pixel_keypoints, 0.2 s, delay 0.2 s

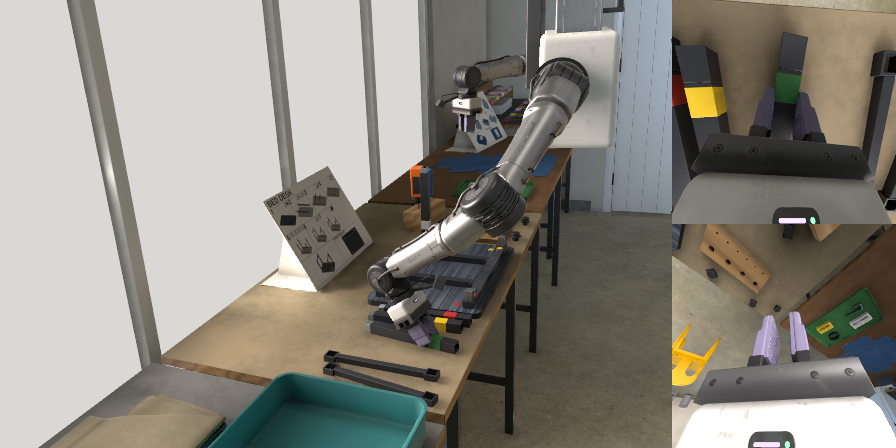R 454 -334 2158, 7 94 32, -46 -25 85, 16. L 213 263 1461, 53 84 -6, -56 30 -77, 25. Base. Camera 754, -8 -94 -32

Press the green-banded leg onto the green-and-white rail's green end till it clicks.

R629303500 L561589496587656504591651491
